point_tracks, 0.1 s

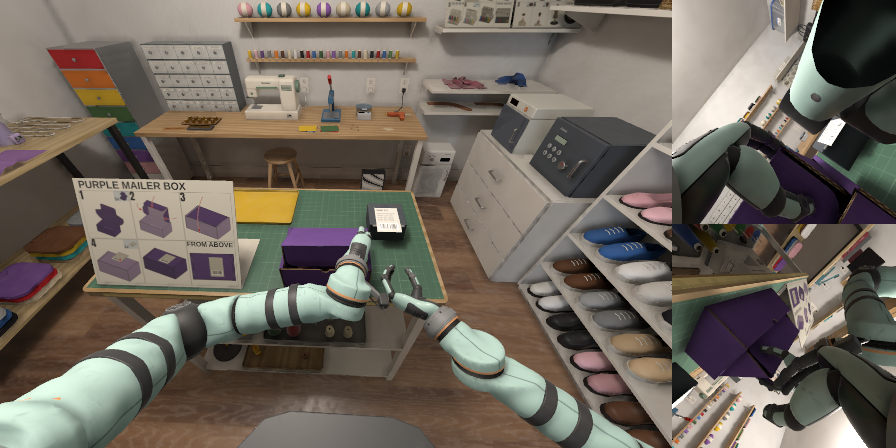R 143 107 532, 4 -69 72, -100 -3 2, 22, tips 12 22 105, 18 56 105, 4 57 106. L 61 59 607, 4 12 99, -26 96 -11, 47, tips 13 -4 104, 17 -63 105, 3 -64 104. Base. Head 3 41. Camera 601, 0 -72 -69
0: (409.0, 324.4, 0.446)
1: (408.3, 271.2, 0.532)
2: (389.6, 270.4, 0.533)
3: (0.012, 0.022, 0.105)
4: (0.018, 0.056, 0.105)
5: (0.004, 0.057, 0.106)
10: (362.9, 244.8, 0.488)
11: (355.8, 259.1, 0.603)
12: (362.3, 233.7, 0.610)
13: (0.013, -0.004, 0.104)
14: (0.017, -0.063, 0.105)
15: (0.003, -0.064, 0.104)
base: (0.000, 0.000, 0.000)
head: (0.050, 0.712)

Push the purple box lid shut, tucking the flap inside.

0: (409.0, 324.2, 0.446)
1: (408.4, 271.0, 0.532)
2: (389.6, 270.3, 0.533)
3: (0.012, 0.023, 0.104)
10: (362.8, 244.8, 0.489)
11: (356.5, 256.2, 0.605)
12: (361.5, 236.5, 0.611)
13: (0.013, -0.009, 0.104)
14: (0.017, -0.057, 0.104)
